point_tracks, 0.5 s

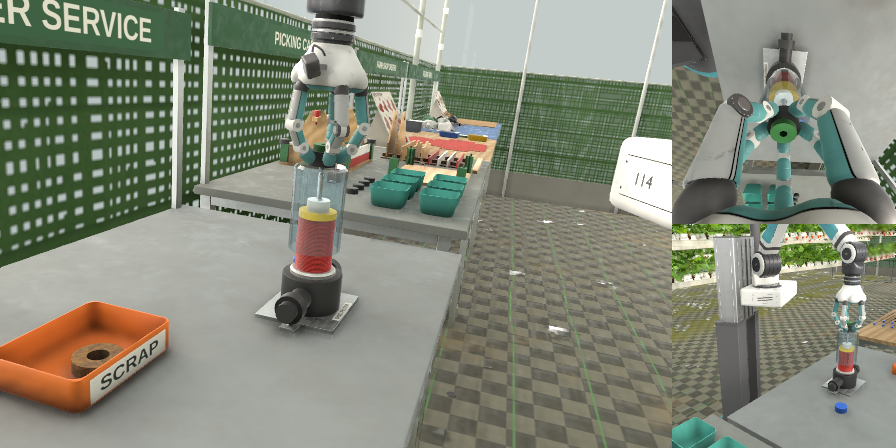R -19 -102 775, -10 96 27, -39 -29 88, 33, tips 0 -24 146, 22 -8 146, 14 20 146, -15 20 146, -23 -8 146. Base. Camera 353, 9 -96 -27
0: (329.4, 65.0, 0.742)
1: (328.7, 155.3, 0.752)
2: (315.0, 148.8, 0.798)
3: (0.000, -0.024, 0.146)
4: (0.022, -0.008, 0.146)
5: (0.014, 0.020, 0.146)
6: (-0.015, 0.020, 0.146)
7: (-0.023, -0.008, 0.146)
base: (0.000, 0.000, 0.000)

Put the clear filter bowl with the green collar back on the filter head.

0: (328.4, 68.1, 0.744)
1: (326.5, 157.2, 0.760)
2: (316.7, 152.5, 0.794)
3: (-0.001, -0.011, 0.139)
4: (0.007, -0.002, 0.138)
5: (0.007, 0.006, 0.139)
6: (-0.006, 0.004, 0.136)
7: (-0.007, -0.001, 0.138)
